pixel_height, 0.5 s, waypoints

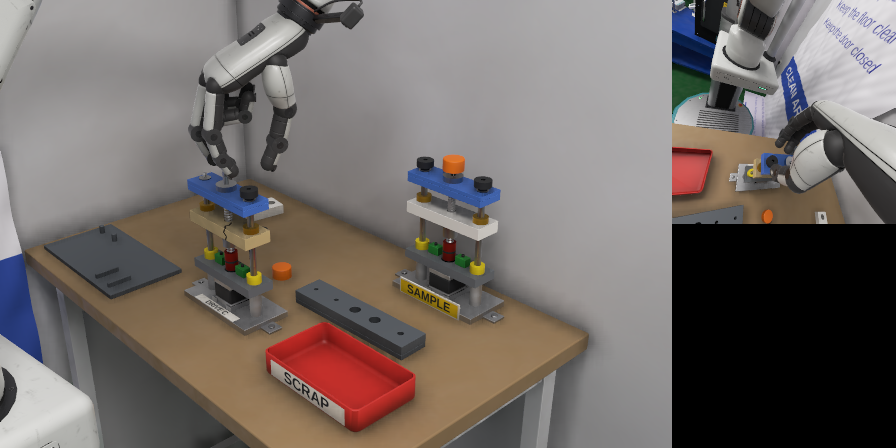R -123 397 1059, -1 100 0, -96 -1 -26, 32, tips 21 40 176, 34 93 178, 9 93 178, -14 57 94, -30 55 85. Base. Camera 651, 0 42 91, 100 1 0

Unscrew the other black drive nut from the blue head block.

R249181220500500500499t500500500i500500500m500500500r500500500l501500500 B500500500
